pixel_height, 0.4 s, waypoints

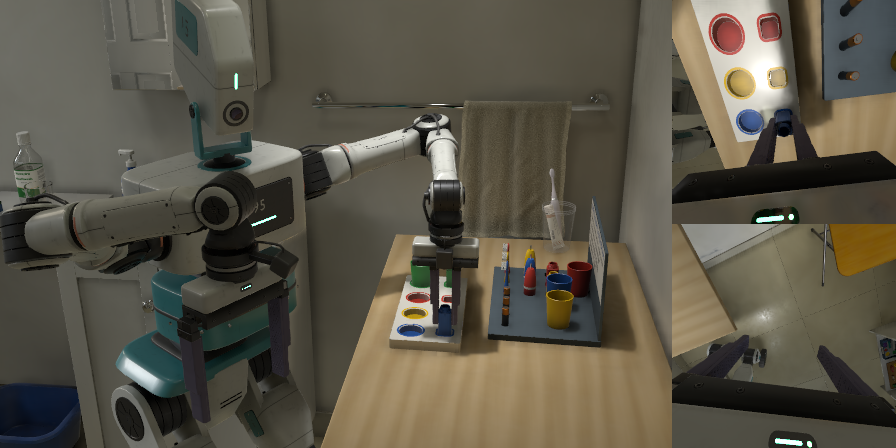R -143 566 915, 0 100 0, -67 0 -74, 128. L 195 760 1471, 0 100 -4, 98 0 -20, 26. Base. Camera 816, -1 35 94, 100 4 0

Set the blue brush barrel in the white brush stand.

R241387250 L444320048500500500494 B500500500
